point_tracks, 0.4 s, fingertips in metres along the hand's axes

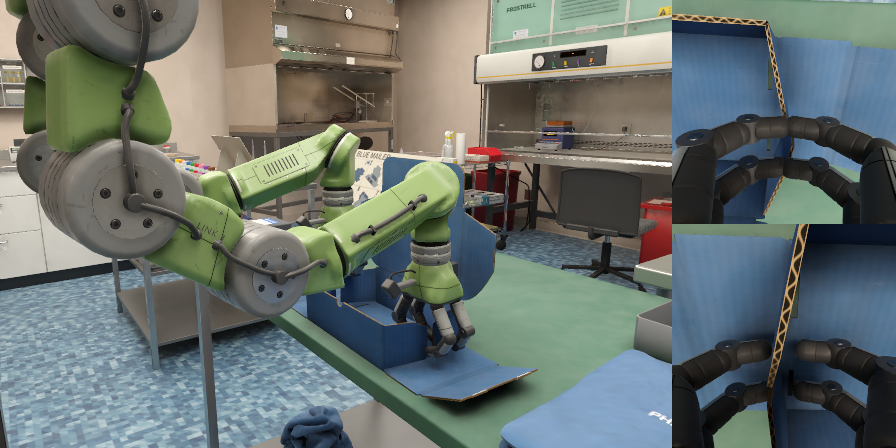R 151 199 814, 5 97 24, -56 -17 81, 16, tips 19 -16 130, 18 16 130, -18 15 129, -18 -16 130. L 8 107 1015, 3 98 22, -55 -17 82, 0, tips 19 8 130, 18 -3 129, -18 -5 129, -18 6 129. Base. Camera 383, -1 -98 -21
0: (429.9, 277.0, 0.785)
1: (439.0, 353.1, 0.799)
2: (422.6, 344.7, 0.828)
3 thumb: (0.019, -0.016, 0.130)
4 index: (0.018, 0.016, 0.130)
5 middle: (-0.018, 0.015, 0.129)
6 ring: (-0.018, -0.016, 0.130)
10: (337.4, 217.9, 0.989)
11: (336.2, 276.1, 1.023)
12: (341.8, 278.7, 1.007)
13 thumb: (0.019, 0.008, 0.130)
14 index: (0.018, -0.003, 0.129)
15 middle: (-0.018, -0.005, 0.129)
16 ring: (-0.018, 0.006, 0.129)
base: (0.000, 0.000, 0.000)

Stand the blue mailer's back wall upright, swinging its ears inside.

0: (428.2, 278.8, 0.791)
1: (431.4, 353.7, 0.807)
2: (421.7, 348.4, 0.826)
3 thumb: (0.018, -0.009, 0.131)
4 index: (0.018, 0.009, 0.131)
5 middle: (-0.018, 0.010, 0.131)
6 ring: (-0.018, -0.010, 0.130)
10: (337.9, 222.7, 0.991)
11: (335.8, 280.8, 1.024)
12: (341.3, 283.4, 1.008)
13 thumb: (0.019, 0.002, 0.127)
14 index: (0.018, 0.005, 0.125)
15 middle: (-0.018, 0.005, 0.125)
16 ring: (-0.018, -0.005, 0.125)
